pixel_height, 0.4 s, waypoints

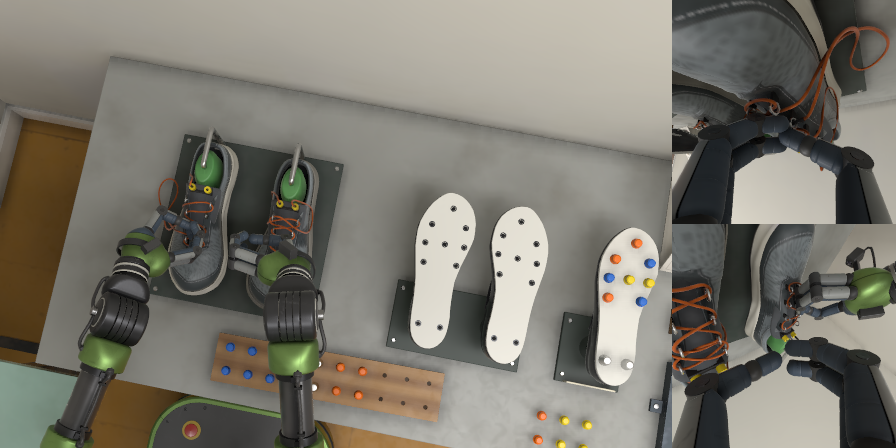R -174 1284 148, -65 57 51, -75 -58 -31, 3, tips 0 -11 130, 12 10 131, -12 9 131. L -278 1355 180, 59 62 52, -61 -8 79, 0, tips 0 4 129, 12 -4 132, -12 -3 131. Base. Camera 1452, -1 99 13, 100 1 0

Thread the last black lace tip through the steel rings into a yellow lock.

R255238185495520531502t500500500i500500500m500501500 L196226098502519495500t500496497i500504497m500503498 B500500500
